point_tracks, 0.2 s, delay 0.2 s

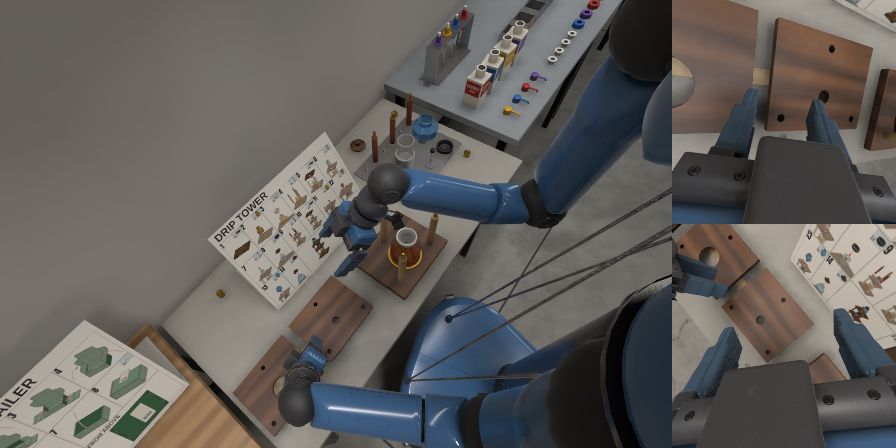R -5 62 812, -45 61 66, -34 -79 51, 94. L -65 305 873, 0 -6 100, 57 -82 -5, 51. Base. Camera 988, -12 -49 -86
0: (359.1, 217.7, 0.733)
1: (341.6, 273.0, 0.783)
2: (324.5, 230.3, 0.840)
10: (303.3, 373.7, 0.753)
11: (316.3, 338.4, 0.872)
12: (299.5, 361.9, 0.875)
base: (0.000, 0.000, 0.000)

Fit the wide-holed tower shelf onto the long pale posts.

0: (359.1, 217.8, 0.733)
1: (341.6, 273.1, 0.783)
2: (324.5, 230.4, 0.840)
10: (309.3, 388.9, 0.759)
11: (315.7, 342.9, 0.869)
12: (304.9, 367.3, 0.883)
